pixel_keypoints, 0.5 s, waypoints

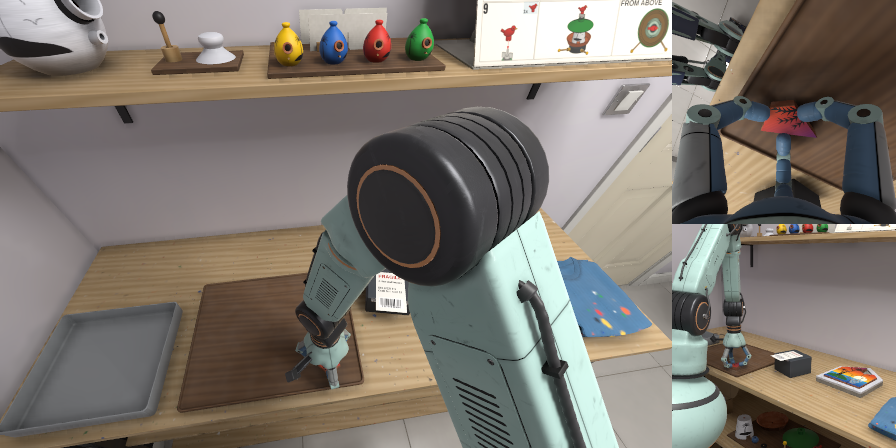R -21 325 665, 0 71 70, -28 -68 68, 35, tips 0 -26 133, 22 12 133, -23 12 133. Base. Head -8 45. Camera 717, 0 -71 -71

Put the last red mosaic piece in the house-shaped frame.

R495644438498694453493668440t500506497i490495495m510495495
